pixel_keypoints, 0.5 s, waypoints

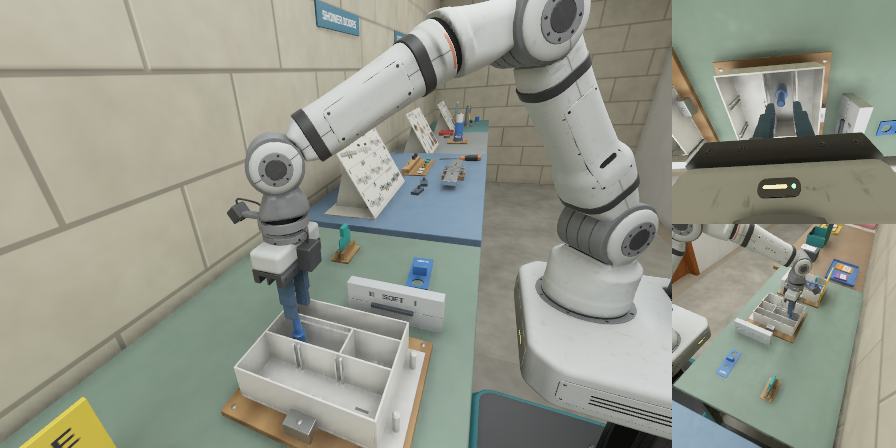R -61 126 482, 8 91 41, 41 -41 82, 26. Camera 424, -8 -91 -42

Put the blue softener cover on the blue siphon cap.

R509472632507579618519555621
